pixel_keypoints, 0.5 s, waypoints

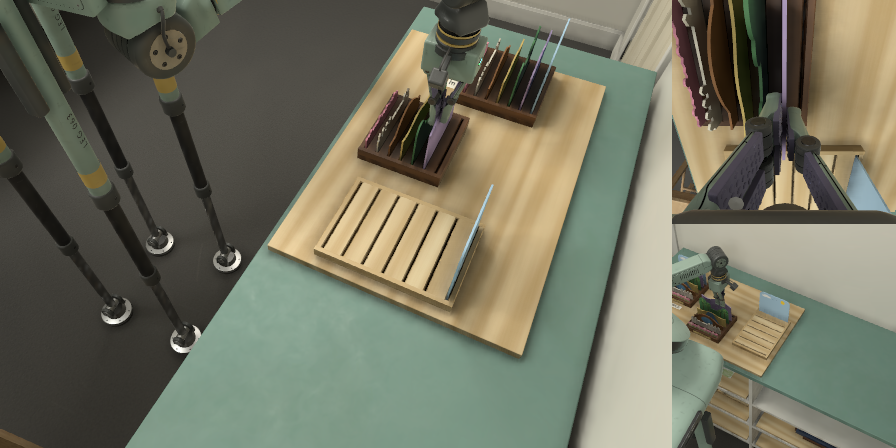R 180 -192 929, 0 57 82, 90 36 -25, 2. Base. Camera 794, 0 -57 -82

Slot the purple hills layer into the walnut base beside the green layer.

R615251507599333506608338507
